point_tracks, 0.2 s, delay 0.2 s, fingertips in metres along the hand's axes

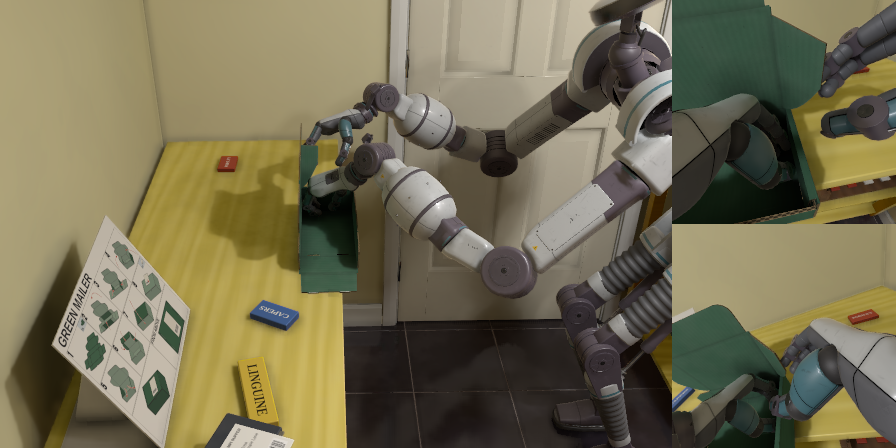R -26 -180 2125, -17 92 -36, -98 -11 19, 51, tips 21 22 154, 29 95 155, 6 94 155. L -31 -51 2129, -5 56 83, 99 -7 11, 20, tips 21 -38 153, 30 -78 154, 6 -78 155. Base. Camera 1902, -1 -85 -52
0: (333.1, 119.8, 2.168)
1: (338.2, 158.8, 2.118)
2: (313.0, 156.5, 2.132)
3 thumb: (0.021, 0.022, 0.154)
4 index: (0.029, 0.095, 0.155)
5 middle: (0.006, 0.094, 0.155)
10: (325.4, 178.4, 2.029)
11: (330.8, 204.1, 2.131)
12: (316.5, 205.2, 2.127)
13 thumb: (0.021, -0.038, 0.153)
14 index: (0.030, -0.078, 0.154)
15 middle: (0.006, -0.078, 0.155)
base: (0.000, 0.000, 0.000)

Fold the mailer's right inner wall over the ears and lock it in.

0: (330.2, 117.9, 2.179)
1: (336.2, 156.8, 2.130)
2: (311.3, 154.8, 2.142)
4 index: (0.030, 0.092, 0.155)
5 middle: (0.005, 0.094, 0.155)
10: (325.2, 180.5, 2.032)
11: (331.2, 206.0, 2.134)
12: (316.2, 207.2, 2.129)
14 index: (0.029, -0.078, 0.155)
15 middle: (0.005, -0.082, 0.157)
